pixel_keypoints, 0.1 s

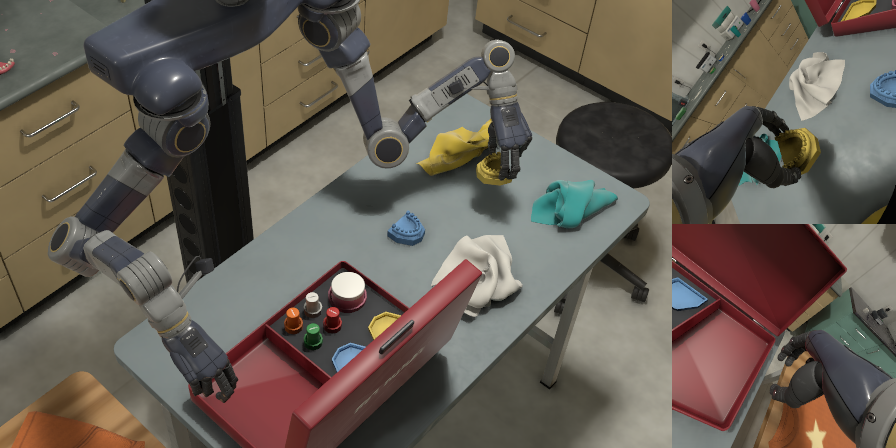R -213 274 1613, 0 67 74, 74 49 -45, 38, tips 15 20 124, 24 74 125, 6 73 125, -10 40 66, -22 39 60. L 360 -134 2050, 0 66 75, -28 -72 63, 59, tips 15 -9 124, 24 -83 125, 6 -84 126, -10 -43 56, -22 -42 51. Base. Camera 2353, 0 -67 -74

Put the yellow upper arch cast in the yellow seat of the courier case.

R369673500365717501389749499t500500500m500500500r500500500l500500500 L660359490648406488657436491t501478497i499510499m500512498r500500500l500500500 B500500500
